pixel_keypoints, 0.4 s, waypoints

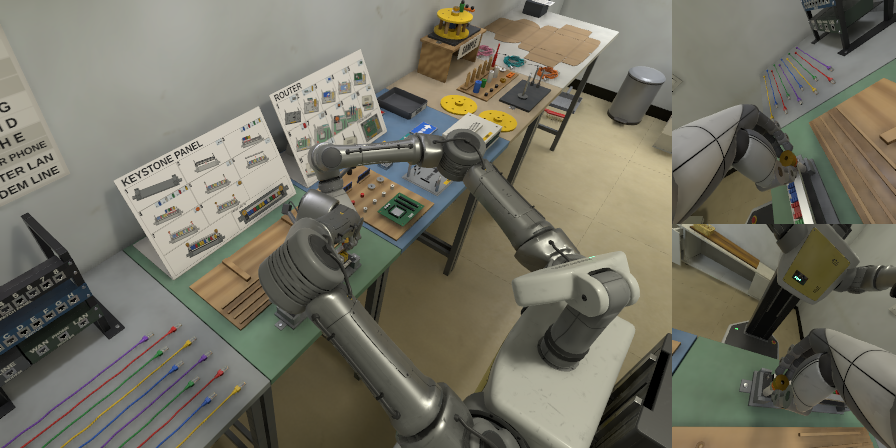R 26 40 1237, -5 71 70, 49 63 -60, 22, tips 15 31 134, 25 69 135, 7 70 135, -11 44 71. L -125 166 1102, -5 71 70, 56 -56 61, 21, tips 15 -31 134, 26 -68 135, 7 -68 135, -11 -43 71. Base. Camera 995, 5 -71 -71

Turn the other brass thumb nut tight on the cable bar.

R511472500509516497508525503t501511496i499495498m500495497r500500497 L446552499452598492442603507t500492498i499503499m500502499r500500497 B500500500
